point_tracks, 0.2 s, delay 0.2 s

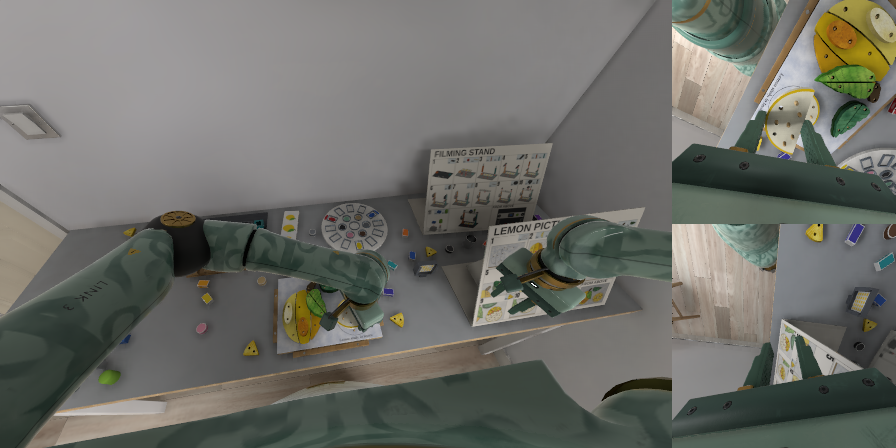R 367 164 483, 0 64 77, -49 -67 56, 32. L 49 223 551, 0 64 77, -47 -68 57, 49. Base. Head -8 50. Camera 668, 0 -64 -77
0: (545.4, 273.2, 0.391)
1: (516.6, 309.9, 0.469)
2: (494.7, 289.3, 0.498)
10: (359.1, 294.3, 0.459)
11: (348.1, 301.4, 0.570)
12: (362.6, 327.0, 0.531)
base: (0.000, 0.000, 0.000)
head: (-0.141, 0.874)

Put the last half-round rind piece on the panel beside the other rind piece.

0: (544.8, 272.9, 0.391)
1: (516.2, 309.7, 0.469)
2: (494.3, 289.1, 0.498)
10: (358.7, 294.2, 0.459)
11: (349.0, 303.4, 0.567)
12: (360.9, 324.5, 0.535)
base: (0.000, -0.015, 0.008)
